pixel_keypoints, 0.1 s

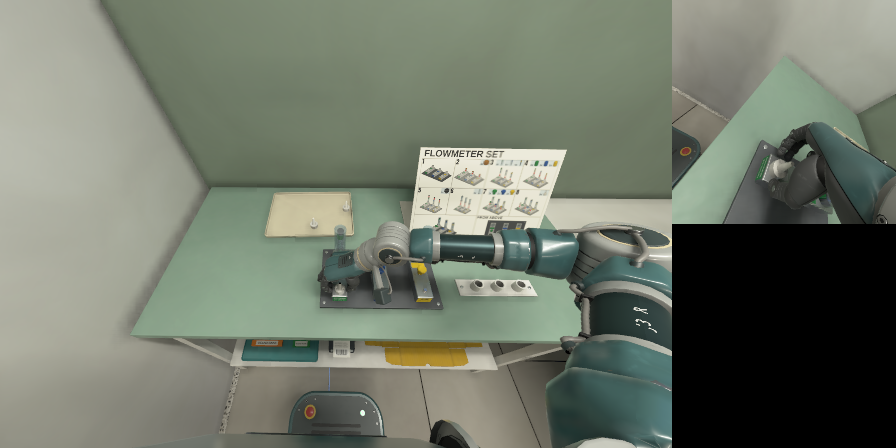R 7 169 600, 0 64 77, -100 -7 6, 35, tips 15 22 124, 23 71 125, 6 71 125, -10 40 66, -21 39 59. Base. Camera 1478, 0 -64 -77

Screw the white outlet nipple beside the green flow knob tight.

R502559500511593502493592498t500500500i500500500m500499500r500500499l500500500 B500500500
